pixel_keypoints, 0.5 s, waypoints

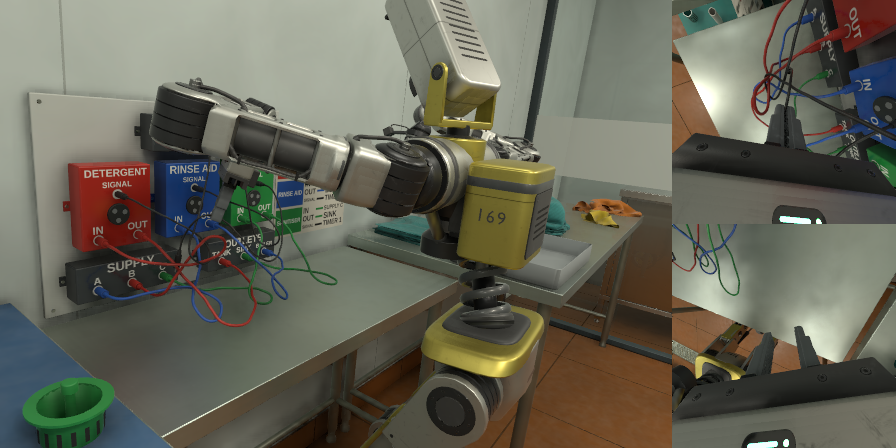R 171 -106 1266, -37 93 2, 13 4 99, 30. L -237 -19 924, -40 91 11, -32 -25 91, 3. Base. Camera 460, 8 -97 -24

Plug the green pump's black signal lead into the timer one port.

R577380500 L409330469385416466386418471 B500500500
